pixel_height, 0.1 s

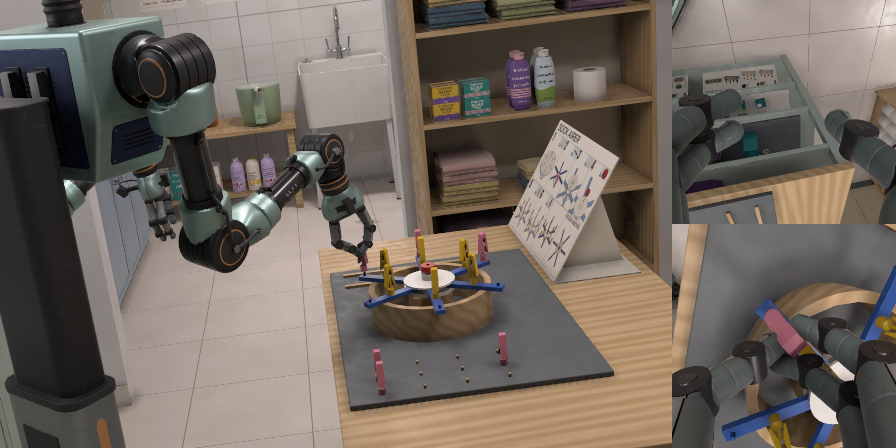R -24 636 1825, 23 96 16, 87 -28 40, 0, tips 0 -8 144, 12 12 147, -12 -4 141. L -465 615 2075, 16 97 19, 4 -20 98, 54, tips 0 36 145, 12 -35 147, -12 -35 146. Base. Camera 789, -4 30 95, 99 12 0

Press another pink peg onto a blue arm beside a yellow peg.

R360251146500500500500t500524486i500467481m500488492 L169225174500500500501t500500500i500500500m500500500 B500500500
